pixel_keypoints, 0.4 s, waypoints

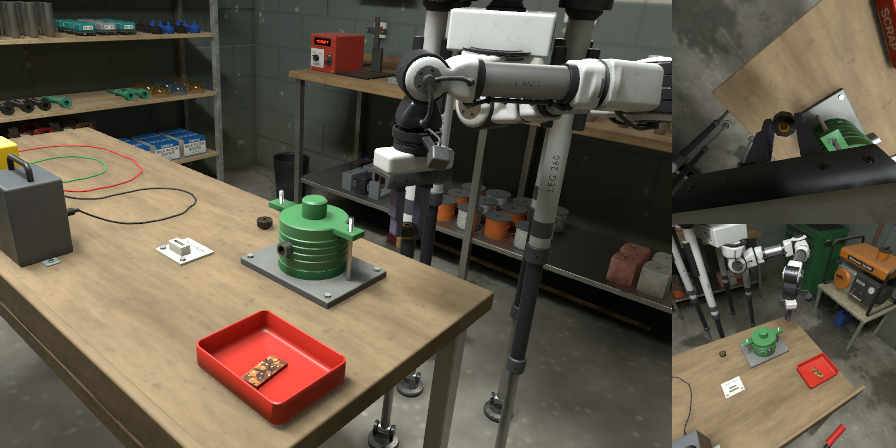R 108 3 838, -5 92 39, -90 14 -42, 29. Base. Camera 455, 5 -92 -40

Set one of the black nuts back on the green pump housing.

R535325488537439495524448484 B500501500
